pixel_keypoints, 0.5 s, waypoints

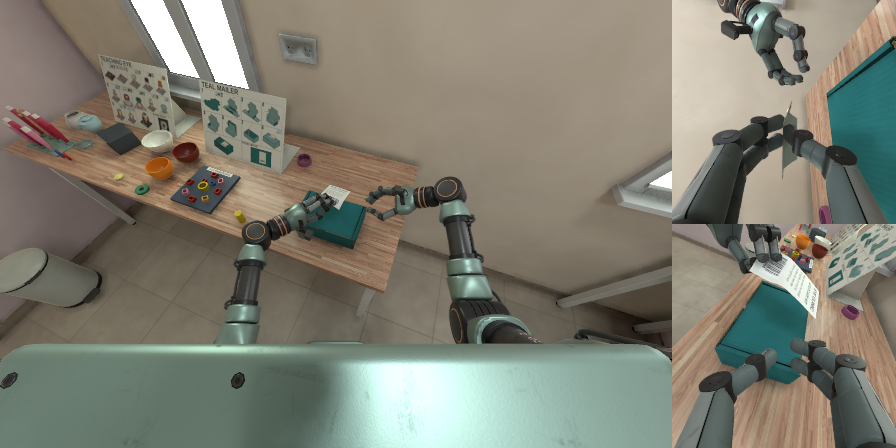R 116 -62 733, -79 8 61, 10 -96 25, 13, tips 0 -16 145, 12 15 146, -12 14 147. L -21 -65 694, 81 -43 40, -8 59 80, 0, tips 0 6 145, 12 -7 146, -12 -6 147. Base. Head 0 57. Camera 738, 0 -54 -84

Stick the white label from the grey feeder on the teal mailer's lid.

R552464546519480540520463543t500500500i500501500m500500500 L461500560493488570494480575t500489494i500511495m500508496 B500500500
